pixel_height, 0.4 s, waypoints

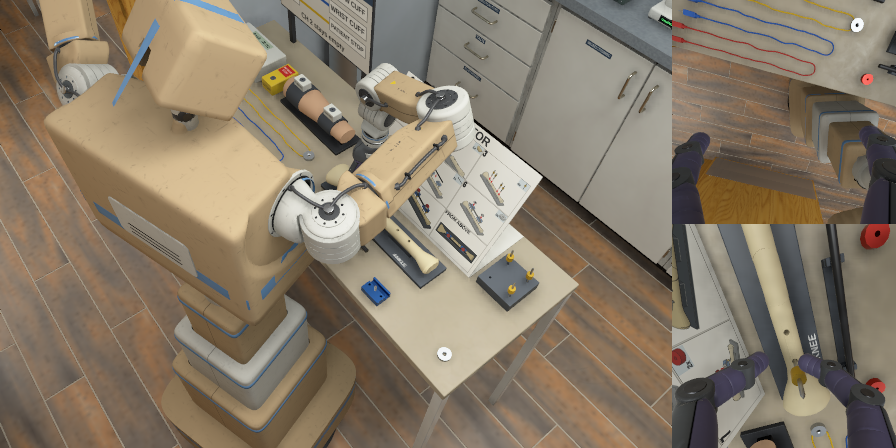R 75 1107 904, -6 100 0, -94 -5 -34, 25, tips 0 -21 146, 0 20 147. L -312 889 1073, 0 100 0, 82 0 -57, 126, tips 0 75 146, 0 -74 147. Base. Camera 1215, 0 82 57, 100 0 0

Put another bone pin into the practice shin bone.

R421215108499509497505t500498500i500503500 L200063326500500500500 B500500500
